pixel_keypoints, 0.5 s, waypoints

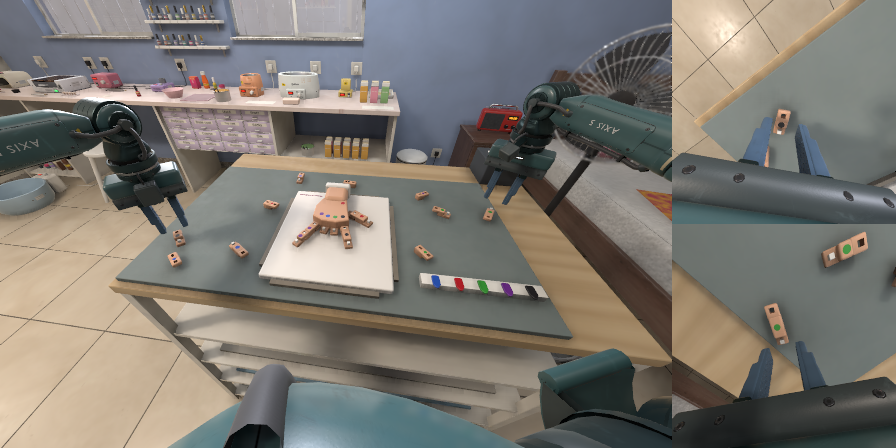R 393 -69 567, -1 75 66, -77 -43 48, 30. L -347 -1 495, 0 75 66, 83 -36 41, 30. Base. Head -14 41. Camera 381, 0 -76 -65

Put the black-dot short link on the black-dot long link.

R685387509671463509648453506 L307426509 B500500500 E500500
